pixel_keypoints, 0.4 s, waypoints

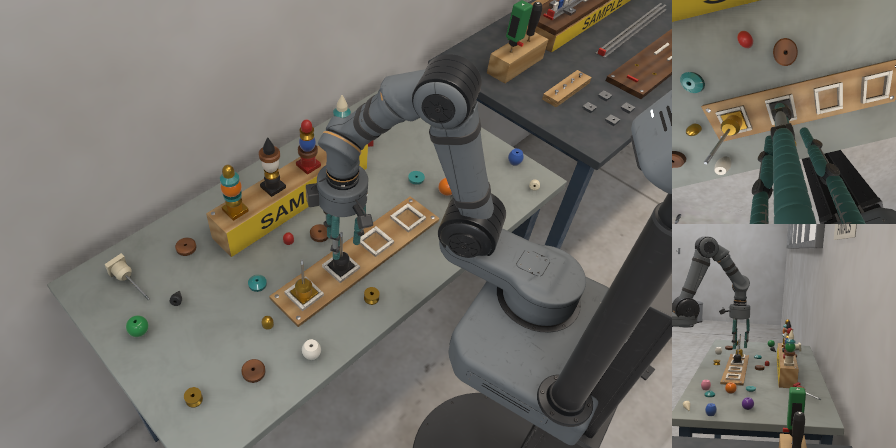R 11 38 1373, -1 64 77, 31 -73 61, 53. Base. Camera 2027, 0 -65 -76

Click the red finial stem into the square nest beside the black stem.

R517418461507495466521458465 B500500500
